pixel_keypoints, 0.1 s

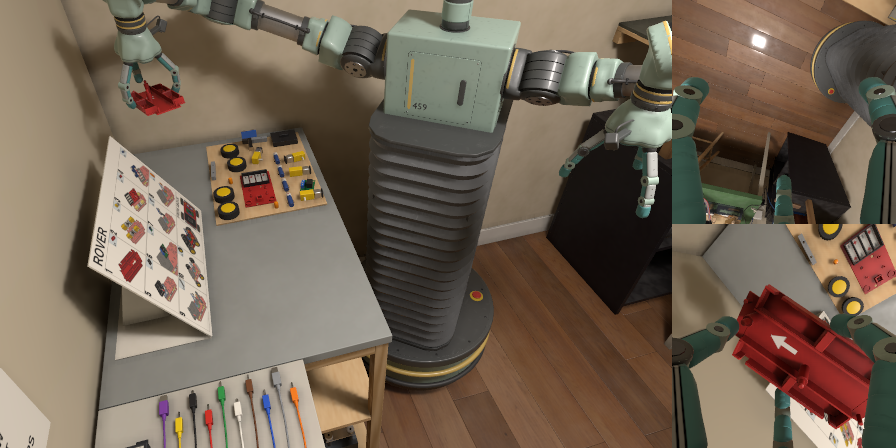R -436 -313 1100, -8 64 77, 62 64 -47, 98, tips 0 -55 147, 50 27 147, -52 28 147. L 493 -78 835, 2 74 67, -92 -24 30, 142, tips 0 82 147, 71 -41 147, -71 -41 147. Base. Camera 825, -2 -74 -67

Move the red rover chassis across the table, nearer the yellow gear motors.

R326236471320298462350325478t500500500i497501500m505500500 L804343500727419500828448500 B500500500
